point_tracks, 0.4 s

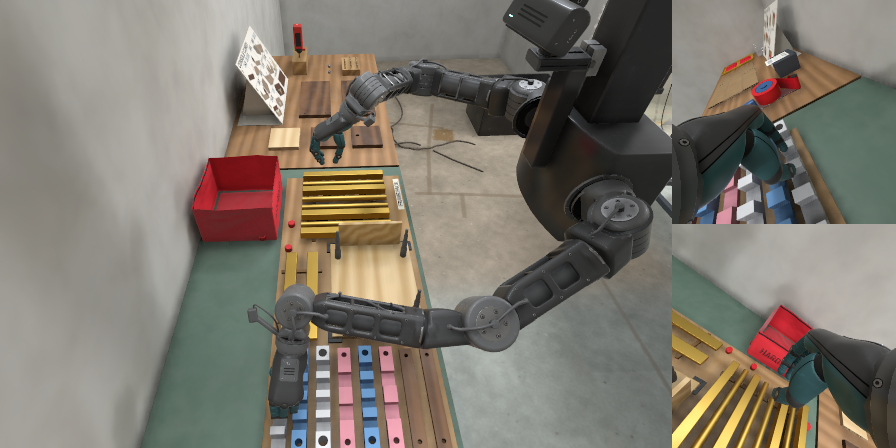R -21 -183 1148, 0 71 70, -100 2 -2, 22, tips 15 28 124, 21 65 125, 4 65 126, -12 66 122. L -119 364 826, -16 70 69, -2 -70 71, 11, tips 15 -28 124, 16 -65 125, 6 -44 74, -10 -40 66. Base. Camera 1698, -1 -71 -70
0: (326.8, 120.7, 1.064)
1: (334.9, 158.2, 1.148)
2: (320.2, 158.6, 1.147)
3: (0.015, 0.028, 0.124)
4: (0.021, 0.065, 0.125)
5: (0.004, 0.065, 0.126)
6: (-0.012, 0.066, 0.122)
10: (280.8, 375.7, 0.743)
11: (277.3, 394.1, 0.837)
12: (276.1, 409.6, 0.815)
13: (0.015, -0.028, 0.124)
14: (0.016, -0.065, 0.125)
15: (0.006, -0.044, 0.074)
16: (-0.010, -0.040, 0.066)
base: (0.000, 0.000, 0.000)

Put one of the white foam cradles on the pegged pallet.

0: (326.8, 120.7, 1.063)
1: (334.9, 158.3, 1.148)
2: (320.3, 158.6, 1.147)
3: (0.015, 0.028, 0.125)
5: (0.004, 0.065, 0.125)
10: (282.1, 378.8, 0.752)
11: (278.1, 396.9, 0.846)
12: (276.9, 412.2, 0.824)
14: (0.016, -0.066, 0.125)
15: (0.006, -0.043, 0.074)
16: (-0.010, -0.040, 0.067)
